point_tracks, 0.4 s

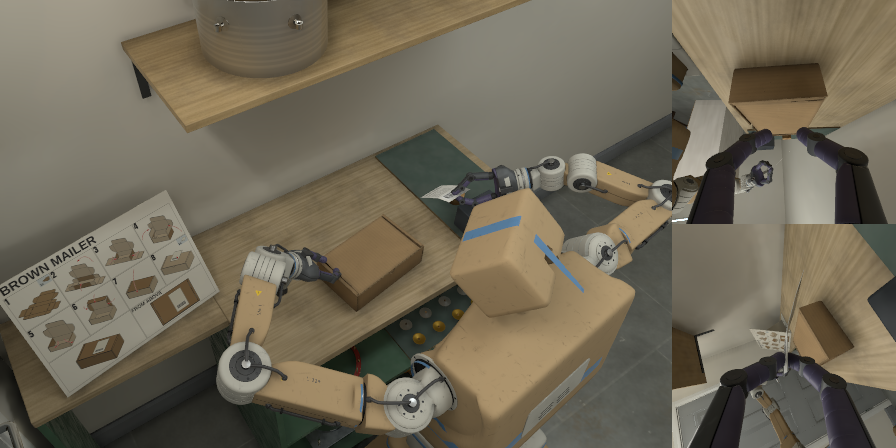R 312 -78 1528, -97 20 17, 26 85 47, 0, tips 0 -5 145, 0 6 146. L -17 100 1424, 53 6 85, -67 -58 46, 27, tips 0 23 146, 0 -21 146. Base. Camera 1269, 0 -66 -75
0: (503.7, 182.5, 1.508)
1: (455.8, 189.0, 1.523)
2: (457.1, 195.8, 1.533)
3: (0.000, -0.005, 0.145)
4: (0.000, 0.006, 0.146)
10: (298.5, 264.6, 1.322)
11: (321.2, 258.6, 1.435)
12: (334.3, 270.8, 1.413)
13: (0.000, 0.023, 0.146)
14: (0.000, -0.021, 0.146)
base: (0.000, 0.000, 0.000)

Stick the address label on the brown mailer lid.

0: (469.8, 189.3, 1.486)
1: (421.9, 198.6, 1.502)
2: (423.9, 205.6, 1.510)
3: (0.000, 0.013, 0.135)
4: (0.000, -0.022, 0.129)
10: (298.3, 264.8, 1.322)
11: (321.0, 258.7, 1.435)
12: (334.2, 270.9, 1.413)
13: (0.000, 0.022, 0.146)
14: (0.000, -0.022, 0.146)
